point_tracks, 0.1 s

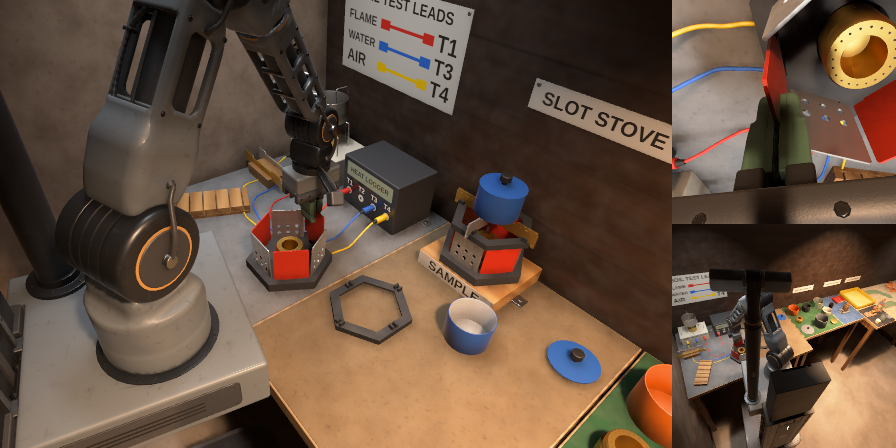R -50 -23 883, -5 79 61, -79 34 -50, 1. Base. Camera 1485, 4 -79 -62
0: (310.5, 157.2, 0.810)
1: (314.1, 209.5, 0.888)
2: (305.3, 213.0, 0.878)
base: (0.000, 0.000, 0.000)

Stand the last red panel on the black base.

0: (311.1, 159.1, 0.812)
1: (314.5, 211.2, 0.890)
2: (306.1, 214.6, 0.880)
